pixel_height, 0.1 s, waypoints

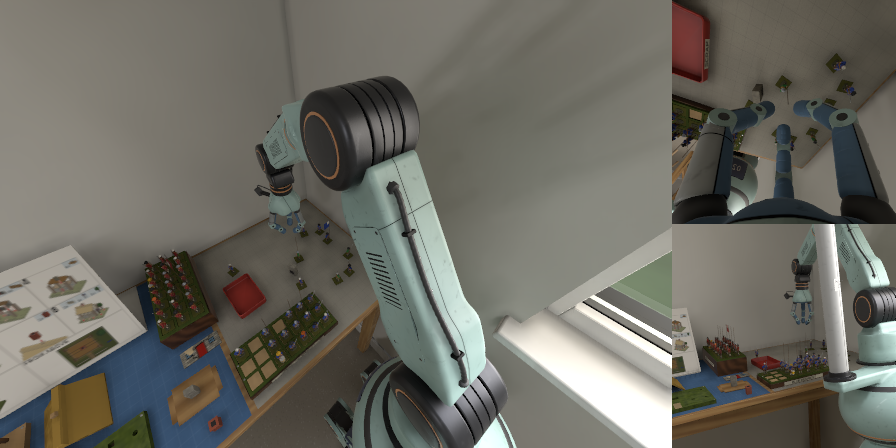R -151 529 499, -1 100 0, 82 1 58, 26, tips 0 -21 146, 19 10 146, -19 10 146. Base. Head -41 46. Camera 698, 0 72 70, 100 0 0

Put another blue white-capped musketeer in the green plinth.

R295220135500511499499t500500500i501501500m500500500 B500499500
